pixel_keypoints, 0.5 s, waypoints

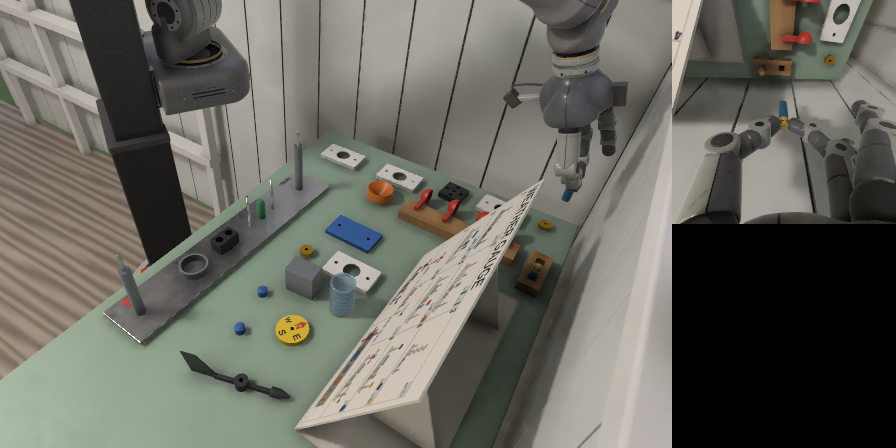R 393 -82 756, 28 79 54, 55 -59 59, 7, tips 0 -16 175, 30 97 176, 0 14 176, -30 95 176. Base. Camera 665, 4 -74 -68

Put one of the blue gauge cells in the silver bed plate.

R679260458675380458683374447t500522490i500498501m500465481r500500500 B500500500
